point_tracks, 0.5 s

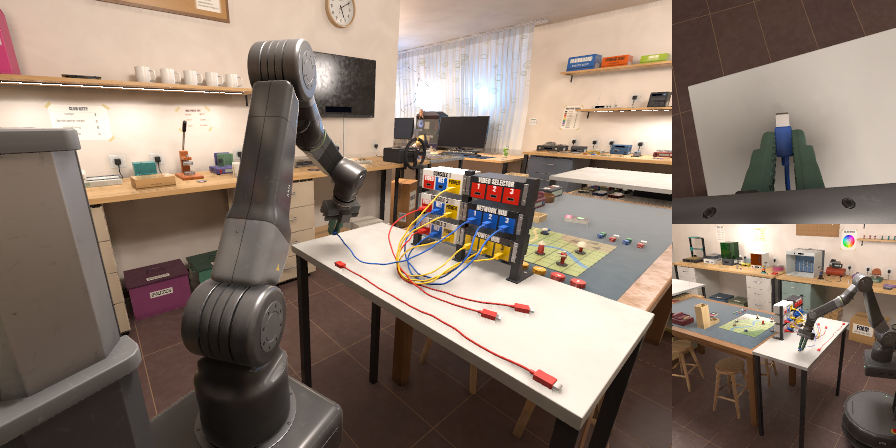R -7 19 1050, -21 69 69, 90 -13 41, 14. Base. Camera 399, 0 -95 -30
0: (341.2, 201.9, 0.966)
1: (328.3, 229.5, 1.043)
2: (337.6, 228.1, 1.057)
base: (0.000, 0.000, 0.000)

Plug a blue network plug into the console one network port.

0: (366.3, 176.3, 0.906)
1: (362.1, 206.5, 0.995)
2: (368.6, 206.5, 0.994)
